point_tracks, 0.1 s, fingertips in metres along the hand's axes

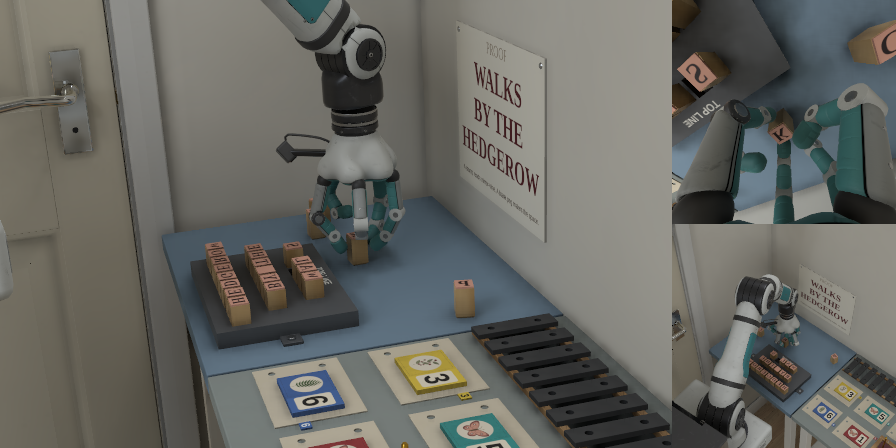R 35 20 1484, 7 94 34, 95 -16 27, 28, tips 0 -29 147, 26 -9 108, 11 15 146, -11 15 147, -26 -8 108. Camera 559, -6 -94 -34
0: (355.7, 151.1, 1.443)
1: (344.0, 241.1, 1.477)
2: (378.0, 235.1, 1.490)
3 thumb: (0.000, -0.029, 0.147)
4 index: (0.026, -0.009, 0.108)
5 middle: (0.011, 0.015, 0.146)
6 ring: (-0.011, 0.015, 0.147)
7 little: (-0.026, -0.008, 0.108)

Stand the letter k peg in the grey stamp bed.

0: (355.7, 150.9, 1.443)
1: (347.4, 240.3, 1.479)
2: (374.7, 235.4, 1.489)
3 thumb: (0.000, -0.023, 0.147)
5 middle: (0.006, 0.009, 0.146)
6 ring: (-0.007, 0.010, 0.147)
7 little: (-0.026, -0.008, 0.109)
